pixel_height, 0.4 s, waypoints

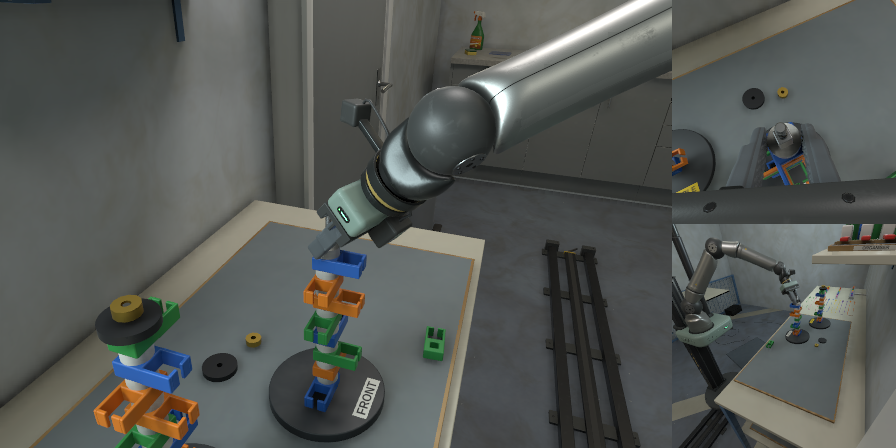R -2 295 517, -48 76 43, 67 0 74, 30. Base. Camera 566, 1 46 89, 100 -2 0

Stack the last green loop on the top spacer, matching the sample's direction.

R333238277500500500518 B500500500
